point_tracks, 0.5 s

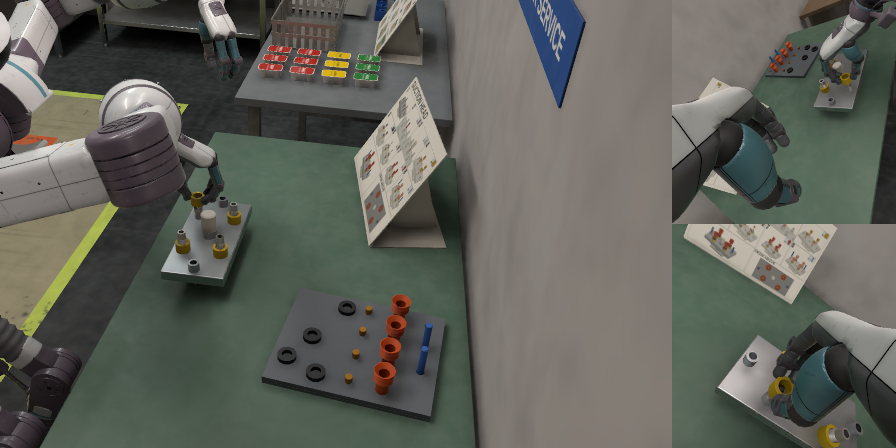R -316 -69 1492, -5 80 59, 100 6 1, 21, tips 21 35 153, 34 76 155, 8 77 154. L -297 -396 1657, -6 80 59, -62 -49 61, 50, tips 21 -23 153, 30 -93 155, 6 -94 154. Base. Camera 981, 6 -80 -59
0: (192.8, 146.8, 1.421)
1: (187.8, 192.1, 1.492)
2: (205.6, 193.2, 1.493)
3: (0.021, 0.035, 0.153)
4: (0.034, 0.076, 0.155)
5: (0.008, 0.077, 0.154)
10: (215.7, 20.3, 1.586)
11: (211.1, 62.2, 1.678)
12: (225.1, 71.8, 1.635)
13: (0.021, -0.023, 0.153)
14: (0.030, -0.093, 0.155)
15: (0.006, -0.094, 0.154)
base: (0.000, 0.000, 0.000)

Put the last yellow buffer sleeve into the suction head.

0: (193.0, 151.1, 1.428)
1: (191.3, 196.2, 1.499)
2: (202.5, 196.9, 1.499)
3: (0.021, 0.051, 0.149)
4: (0.032, 0.067, 0.152)
5: (0.008, 0.071, 0.152)
10: (215.8, 20.4, 1.586)
11: (211.2, 62.4, 1.678)
12: (225.2, 71.9, 1.635)
